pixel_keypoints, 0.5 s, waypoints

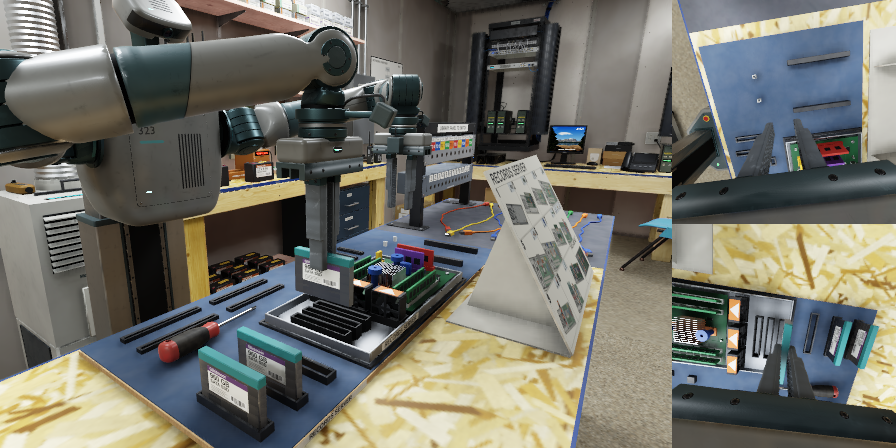R -18 49 556, 0 97 24, -58 20 -79, 10. L 155 -50 962, 0 97 24, 81 14 -57, 33. Camera 325, 0 -97 -24

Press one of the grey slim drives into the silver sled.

R506438611509549597502555615 L564393500
